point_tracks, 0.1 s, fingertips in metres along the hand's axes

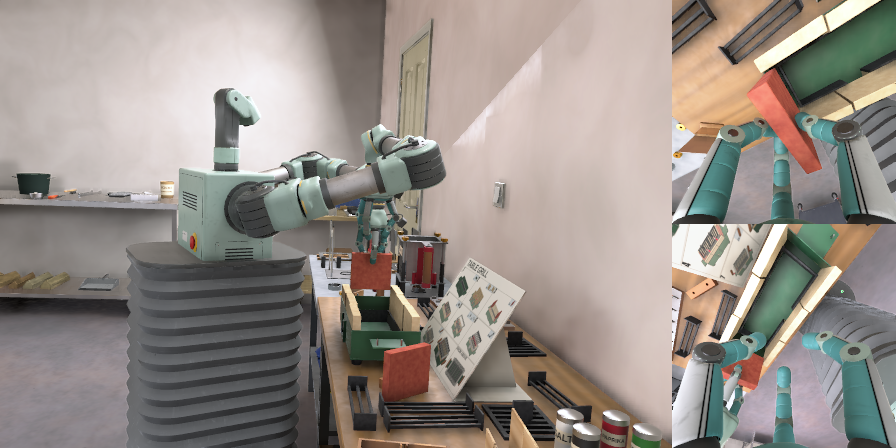R 97 24 1534, -5 99 13, -99 -3 -13, 47, tips 0 -32 147, 27 16 146, -27 15 146. L 107 102 1734, -5 99 10, 7 10 -99, 13, tips 0 22 147, 7 -8 143, -7 -8 143. Base. Camera 517, 4 -99 -12
0: (374.4, 186.8, 1.519)
1: (384.2, 232.4, 1.539)
2: (359.4, 231.7, 1.530)
3 thumb: (0.000, -0.032, 0.147)
4 index: (0.027, 0.016, 0.146)
5 middle: (-0.027, 0.015, 0.146)
10: (373.1, 217.2, 1.721)
11: (371.6, 258.0, 1.717)
12: (370.1, 256.2, 1.750)
13 thumb: (0.000, 0.022, 0.147)
14 index: (0.007, -0.008, 0.143)
15 middle: (-0.007, -0.008, 0.143)
base: (0.000, 0.000, 0.000)

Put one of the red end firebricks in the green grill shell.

0: (374.5, 186.8, 1.519)
1: (384.3, 232.5, 1.539)
2: (359.4, 231.7, 1.530)
10: (372.1, 226.8, 1.724)
11: (370.8, 267.5, 1.723)
12: (369.6, 265.7, 1.752)
13 thumb: (0.000, -0.010, 0.127)
14 index: (0.005, 0.013, 0.135)
15 middle: (-0.006, 0.013, 0.136)
